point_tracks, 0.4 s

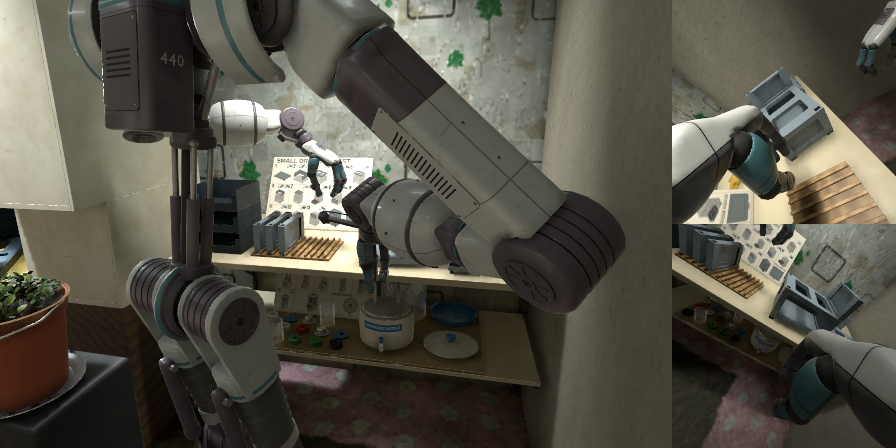R 91 137 1119, 3 96 27, 33 -27 91, 38, tips 21 29 153, 30 87 154, 6 88 155. L -32 -107 1506, 4 96 27, -98 -3 22, 27, tips 21 -34 153, 30 -81 154, 6 -81 154. Base. Camera 1253, -3 -96 -27
0: (371.8, 232.2, 1.086)
1: (369.2, 283.9, 1.093)
2: (375.3, 275.0, 1.145)
3: (0.021, 0.029, 0.153)
4: (0.030, 0.087, 0.154)
5: (0.006, 0.088, 0.155)
10: (323.8, 153.6, 1.474)
11: (318.4, 190.3, 1.512)
12: (332.3, 190.4, 1.501)
13: (0.021, -0.034, 0.153)
14: (0.030, -0.081, 0.154)
15: (0.006, -0.081, 0.154)
base: (0.000, 0.000, 0.000)

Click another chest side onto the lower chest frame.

0: (371.7, 232.7, 1.086)
1: (369.1, 284.4, 1.092)
2: (375.2, 275.5, 1.144)
3: (0.021, 0.029, 0.154)
4: (0.030, 0.088, 0.154)
10: (292.1, 164.2, 1.508)
11: (287.5, 199.8, 1.545)
12: (300.7, 200.1, 1.534)
14: (0.030, -0.082, 0.154)
